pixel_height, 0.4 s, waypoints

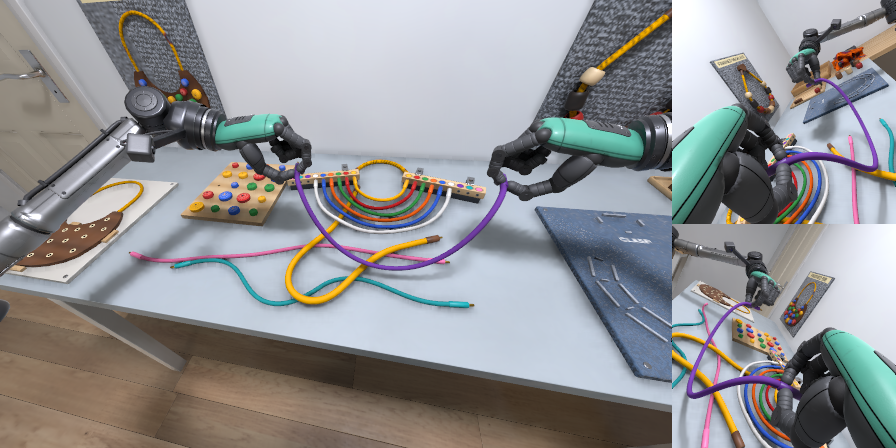R 221 216 289, -55 82 16, -73 -56 40, 0, tips 17 38 105, 19 55 108, 7 45 63, -10 43 56, -22 42 51. L -68 216 343, 57 82 -6, -82 57 -9, 0, tips 17 -38 106, 19 -56 108, 6 -45 63, -10 -43 56, -22 -42 51. Base. Head 10 27. Camera 378, -4 69 72, 100 5 0

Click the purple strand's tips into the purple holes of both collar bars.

R496186163500500500501t504523485i505478483m500500500r500500500l501500500 L300175162t504477483i505523483m500500500r500500500l501500500 B539519500 E500500
